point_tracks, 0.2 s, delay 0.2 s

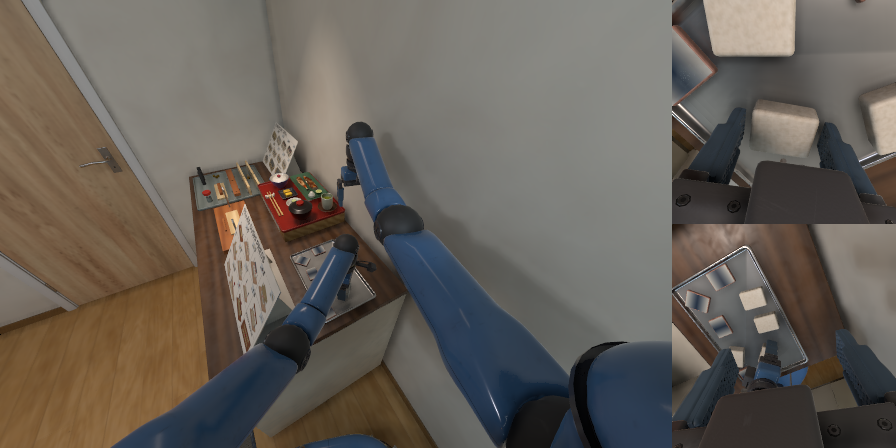R 67 -85 791, 0 75 66, 97 -15 17, 94. L 31 236 829, 0 76 65, 27 -63 73, 70. Base. Head -9 41. Camera 1569, 0 -76 -65
0: (356.1, 167.7, 0.712)
1: (338.2, 200.9, 0.781)
2: (369.3, 196.8, 0.800)
10: (344.3, 266.4, 0.750)
11: (346.2, 277.1, 0.861)
12: (340.2, 297.4, 0.796)
base: (0.000, 0.000, 0.000)
head: (-0.155, 0.711)

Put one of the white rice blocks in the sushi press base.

0: (356.1, 167.7, 0.712)
1: (338.2, 200.9, 0.781)
2: (369.2, 196.8, 0.800)
10: (344.3, 266.5, 0.750)
11: (345.7, 279.1, 0.854)
12: (340.9, 295.2, 0.802)
